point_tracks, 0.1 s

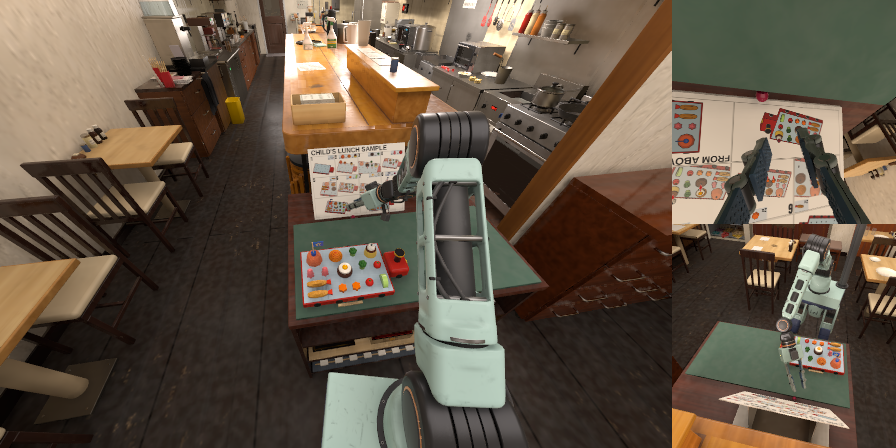R 75 -82 923, -47 11 88, -75 46 -47, 35. Base. Camera 707, 0 -70 -71
0: (370.9, 196.8, 0.818)
1: (357.8, 200.4, 0.936)
2: (348.3, 206.0, 0.910)
base: (0.000, 0.000, 0.000)

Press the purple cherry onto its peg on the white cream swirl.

0: (368.6, 201.2, 0.823)
1: (358.2, 202.5, 0.943)
2: (347.6, 207.3, 0.921)
